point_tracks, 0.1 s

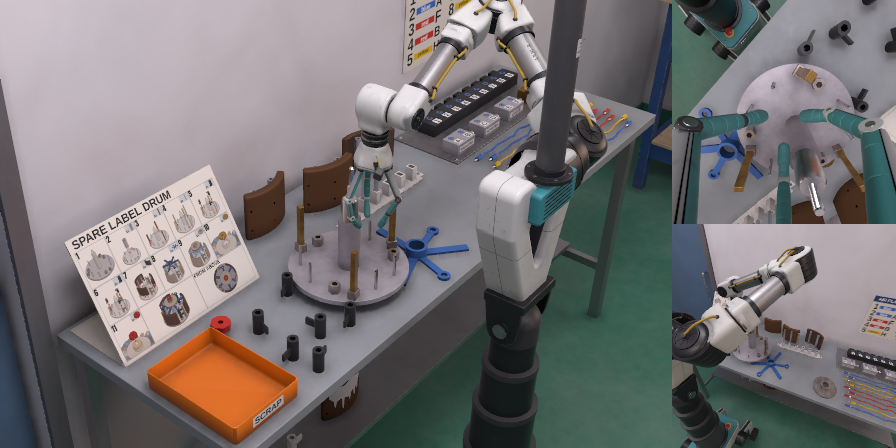R 74 -9 2243, -4 83 56, -91 -26 32, 42, tips 0 -28 199, 24 14 199, -24 14 200. Base. Camera 1463, 1 -83 -56
0: (371.2, 173.4, 2.176)
1: (380.6, 222.5, 2.233)
2: (355.3, 215.3, 2.253)
3: (0.000, -0.028, 0.199)
4: (0.024, 0.014, 0.199)
5: (-0.024, 0.014, 0.200)
base: (0.000, 0.000, 0.000)

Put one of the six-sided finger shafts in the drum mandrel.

0: (384.4, 155.5, 2.227)
1: (394.1, 203.5, 2.285)
2: (368.5, 197.7, 2.302)
3: (0.000, -0.027, 0.199)
4: (0.024, 0.013, 0.200)
5: (-0.024, 0.014, 0.199)
